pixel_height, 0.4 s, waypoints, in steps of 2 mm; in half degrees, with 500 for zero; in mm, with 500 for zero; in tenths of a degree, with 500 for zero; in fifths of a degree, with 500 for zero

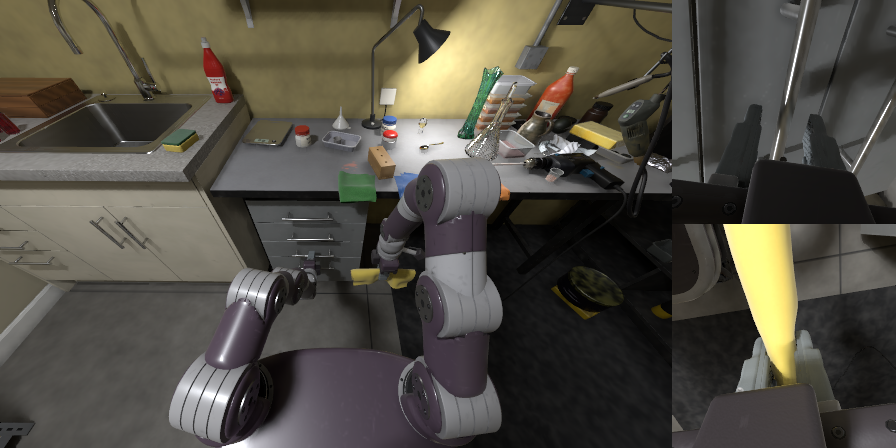R 155 669 380, 0 100 0, -1 0 100, 21. L -113 896 591, 0 37 93, 0 93 -37, 38. Base. Head 0 48. Camera 1292, 0 74 67, 100 0 0

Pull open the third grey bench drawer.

R381272312500500500498 L311255196500500500500 B500501500 E497499
